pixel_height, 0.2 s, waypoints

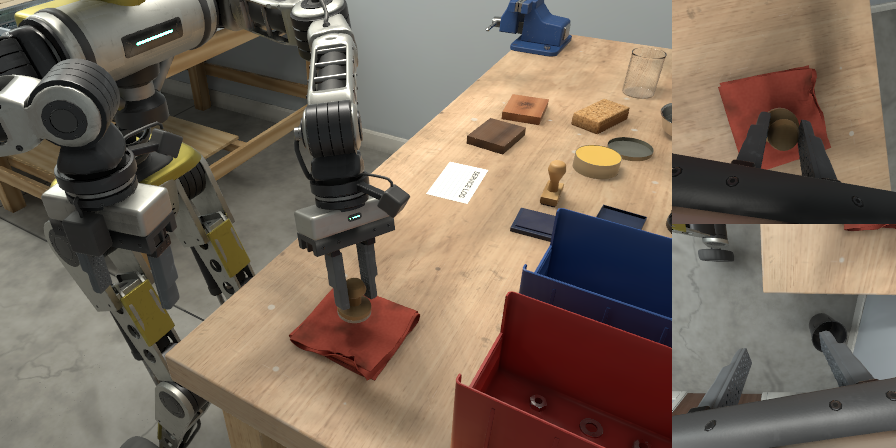R -227 408 465, 0 100 0, 95 0 -33, 75. L 8 501 549, 11 95 -29, -85 -6 -52, 30. Camera 569, -2 58 81, 100 3 0

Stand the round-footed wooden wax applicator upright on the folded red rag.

R127284165500499500500 L356304049500500499495
